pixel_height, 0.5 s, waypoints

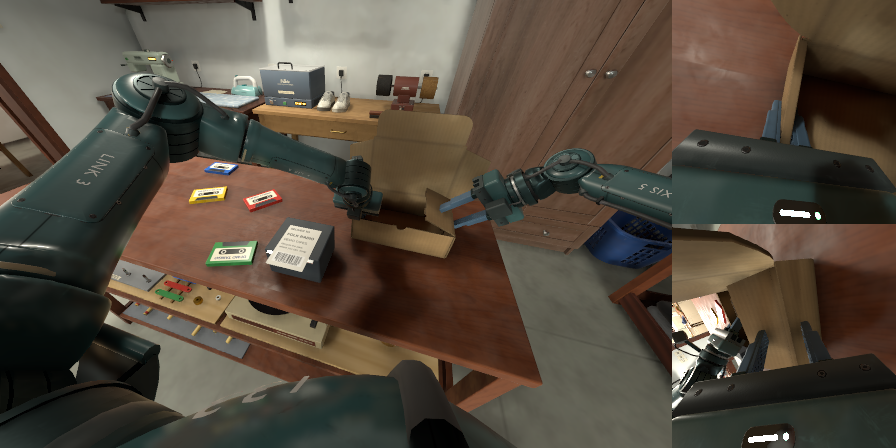R 277 336 417, -62 72 31, 69 69 -22, 46. L 68 392 498, 15 82 55, 95 2 -30, 9. Base. Head 17 41. Camera 415, 0 66 75, 100 0 0

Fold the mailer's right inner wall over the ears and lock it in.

R443215068501507458504 L358216007505500502491 B500500500
